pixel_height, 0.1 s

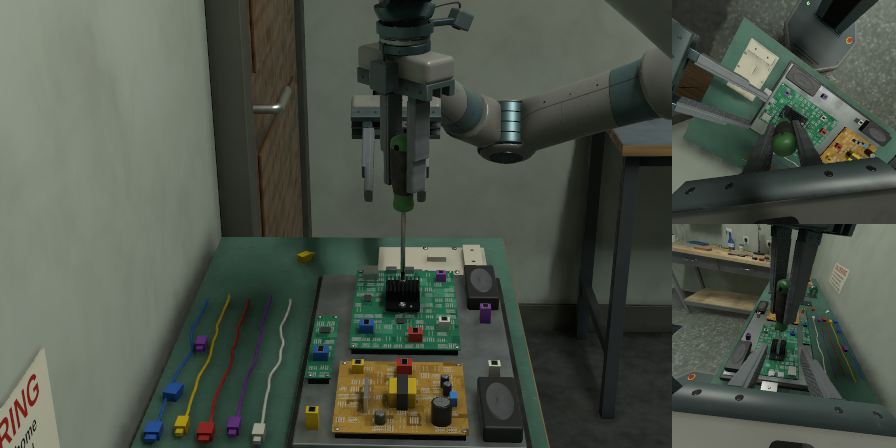R 69 484 1268, -6 47 -88, -100 0 6, 60. L 78 441 1198, 0 100 -1, 63 0 -78, 33. Base. Camera 629, -1 39 92, 100 2 0

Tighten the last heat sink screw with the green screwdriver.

R394189145 L403179185499542500490 B500500500
